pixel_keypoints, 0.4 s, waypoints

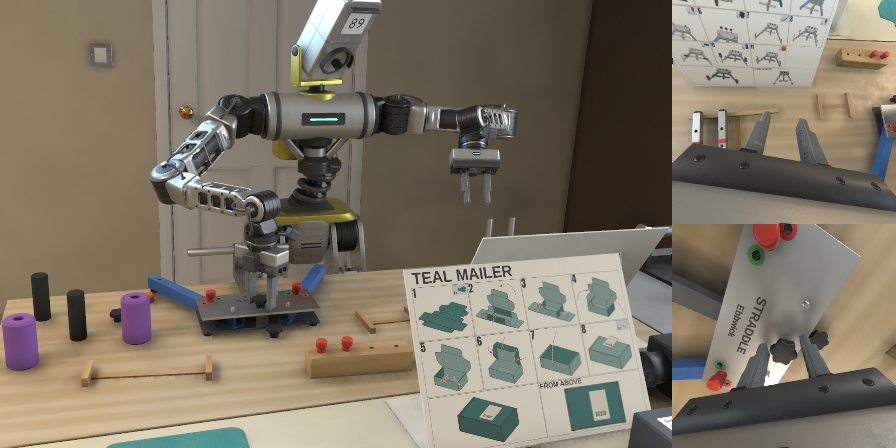R -161 164 1567, -4 96 28, 84 18 -51, 43. L 329 -57 1703, 0 94 -33, -100 -2 -5, 36. Base. Camera 670, 4 -96 -28

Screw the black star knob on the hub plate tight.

R424533500417609496431615504 L636392500627462500651462500 B500500500
